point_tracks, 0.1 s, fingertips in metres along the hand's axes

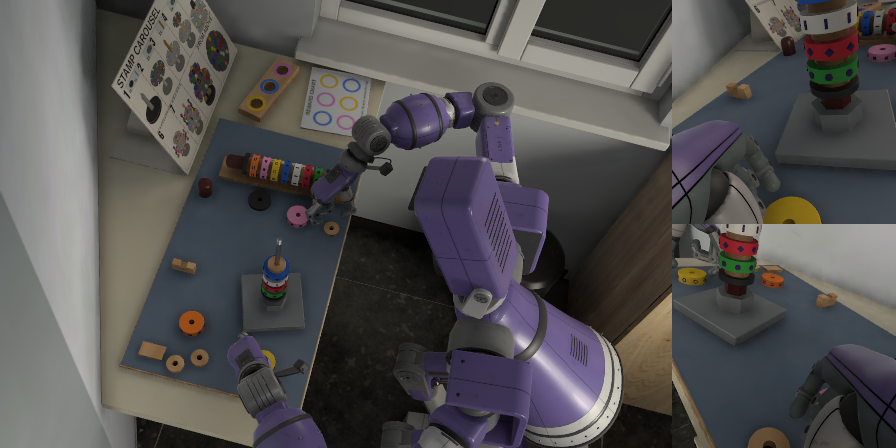R -9 -6 1790, 2 77 64, -92 27 -29, 27, tips 16 18 106, 16 76 108, 6 44 74, -10 40 66. L -150 278 1596, 16 33 93, 60 71 -36, 38, tips 15 -10 115, 15 -83 115, 6 -43 74, -10 -40 66. Base. Camera 1539, 12 -53 -84
0: (329.6, 177.9, 1.713)
1: (340.3, 217.6, 1.797)
2: (321.4, 223.0, 1.783)
3 thumb: (0.016, 0.018, 0.106)
4 index: (0.016, 0.076, 0.108)
5 middle: (0.006, 0.044, 0.074)
6 ring: (-0.010, 0.040, 0.066)
10: (245.6, 348.8, 1.485)
11: (269.4, 370.9, 1.586)
12: (253.0, 348.7, 1.607)
13 thumb: (0.015, -0.010, 0.115)
14 index: (0.015, -0.083, 0.115)
15 middle: (0.006, -0.043, 0.074)
16 ring: (-0.010, -0.040, 0.066)
base: (0.000, 0.000, 0.000)

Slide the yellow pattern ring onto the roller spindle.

0: (329.5, 177.9, 1.713)
1: (340.3, 217.6, 1.797)
2: (321.4, 223.1, 1.783)
4 index: (0.016, 0.076, 0.107)
10: (247.0, 351.6, 1.496)
11: (270.3, 373.0, 1.597)
12: (254.8, 351.8, 1.617)
13 thumb: (0.015, -0.013, 0.111)
14 index: (0.015, -0.081, 0.111)
15 middle: (0.007, -0.043, 0.074)
